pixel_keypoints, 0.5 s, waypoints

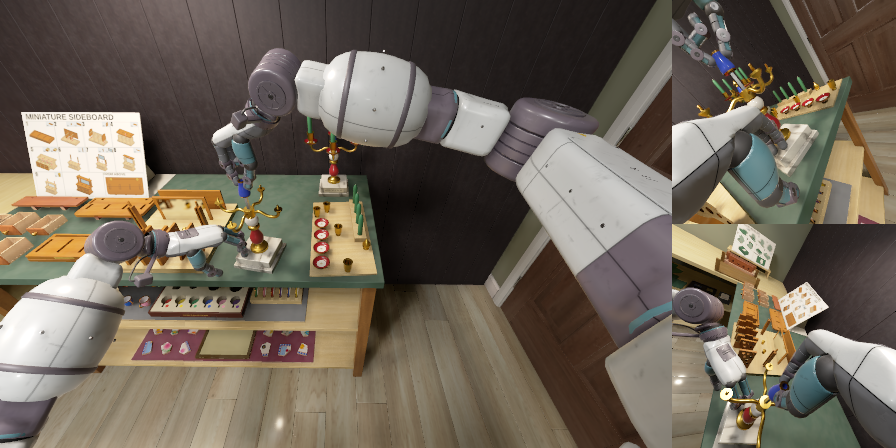R -224 -105 602, -6 76 65, -87 -36 34, 3, tips 22 42 153, 24 75 155, 9 55 79. L -294 103 695, 24 58 78, -69 66 -28, 61, tips 22 -17 153, 30 -99 155, 5 -99 154. Base. Head -24 40. Camera 565, 0 -77 -64

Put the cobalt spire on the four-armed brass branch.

R396366513410440514405437510t502513496i502486496m500500500 L365520505384569505404542502t500501500i500500500m501502500 B500500500
